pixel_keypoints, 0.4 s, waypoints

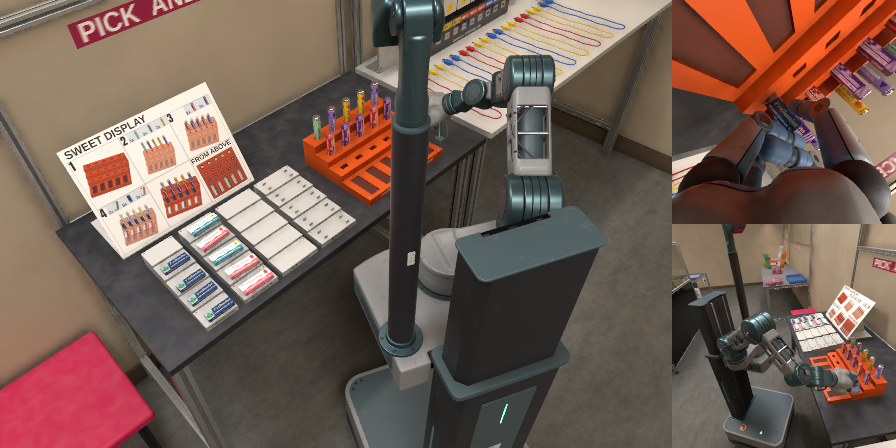R 199 -309 1611, -68 11 73, -48 -81 -33, 0, tips 0 23 127, 21 0 162, 0 -18 94, -16 0 159. Base. Camera 1875, -6 -70 -71

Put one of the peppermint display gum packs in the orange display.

R600333505568353505564340503t500505494i488500496m500495500r514500493 B500500500
